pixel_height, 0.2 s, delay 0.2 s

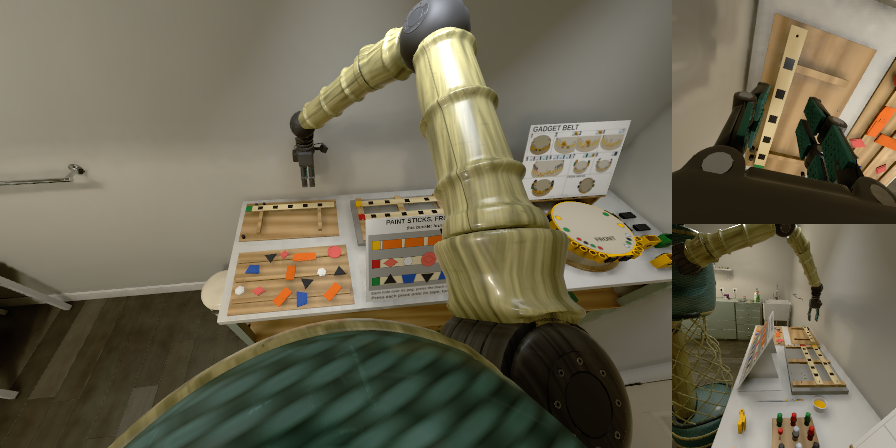R -113 638 783, 0 100 0, 7 0 -100, 44. Base. Head -27 50. Camera 817, 0 76 65, 100 0 0

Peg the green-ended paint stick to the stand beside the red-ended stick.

R308182160 B500500500
